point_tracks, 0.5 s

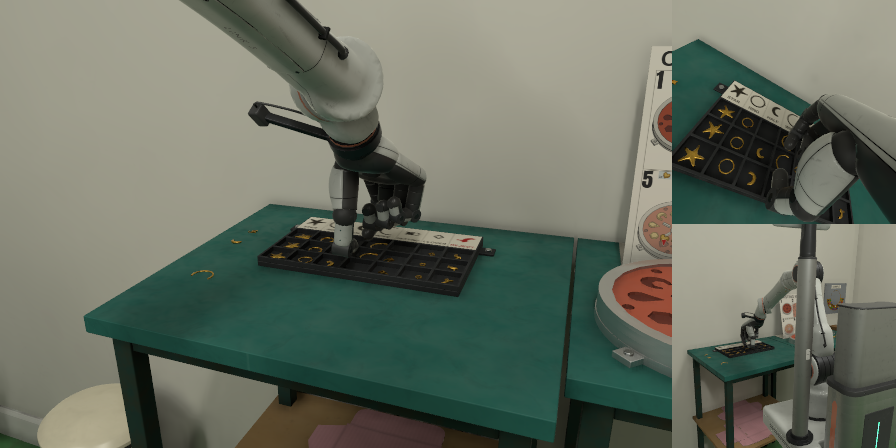R 36 35 845, -4 92 38, 48 -32 82, 19, tips 24 38 154, 24 95 157, 9 62 105, -14 57 94, -30 55 84. Base. Camera 1198, -2 -94 -34
0: (364.3, 167.9, 0.800)
1: (353.6, 251.5, 0.829)
2: (365.7, 242.1, 0.862)
3: (0.024, 0.038, 0.154)
4: (0.024, 0.095, 0.157)
5: (0.009, 0.062, 0.105)
6: (-0.014, 0.057, 0.094)
7: (-0.030, 0.055, 0.084)
base: (0.000, 0.000, 0.000)

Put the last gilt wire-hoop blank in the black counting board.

0: (327.0, 168.3, 0.789)
1: (315.6, 251.6, 0.824)
2: (335.5, 244.0, 0.849)
3: (0.024, 0.038, 0.155)
5: (0.009, 0.061, 0.105)
7: (-0.030, 0.056, 0.084)
